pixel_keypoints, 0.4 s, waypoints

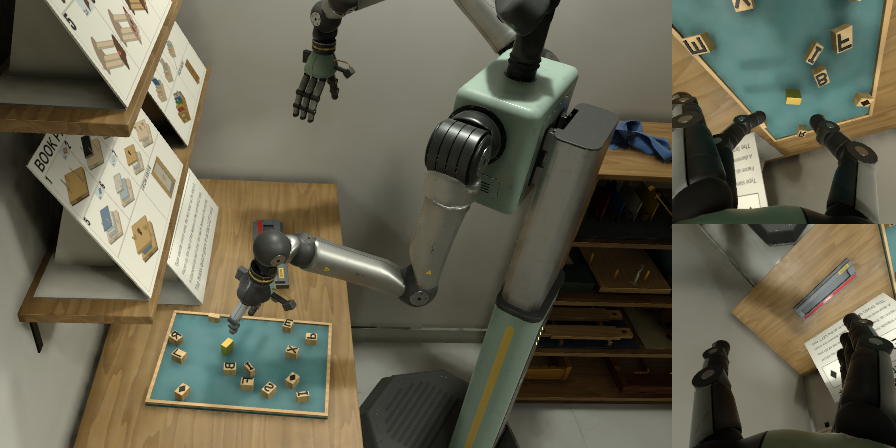R -43 -316 1692, -8 79 61, -54 48 -70, 126, tips 0 -75 145, 23 74 147, 0 74 147, -23 74 147. L -209 214 1473, -33 70 63, -48 45 -75, 51, tips 0 40 145, 23 -98 133, 0 -29 147, -23 -103 129. Base. Camera 1205, 9 -79 -61

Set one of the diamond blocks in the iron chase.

R486255500498305500467334500 L397615475383676484394660469t500488498i500497497m500511496r500501502 B500500500
